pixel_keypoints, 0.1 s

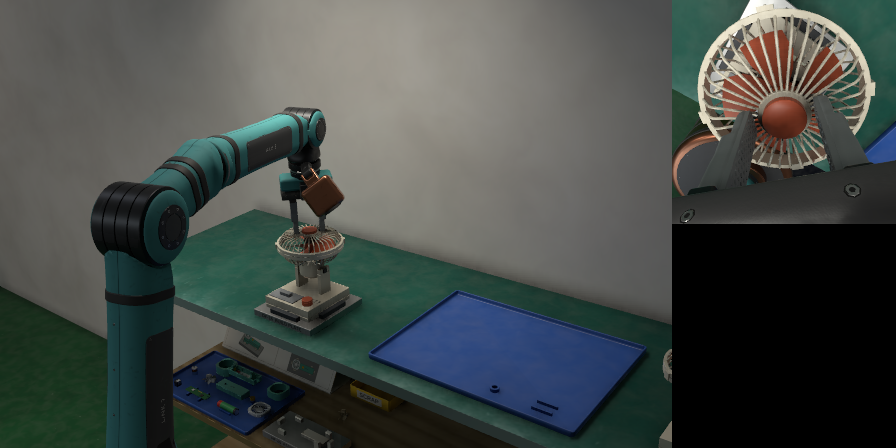R -59 5 1753, 5 92 38, 99 -10 10, 46. Camera 863, -5 -92 -38

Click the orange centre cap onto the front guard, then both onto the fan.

R468421497
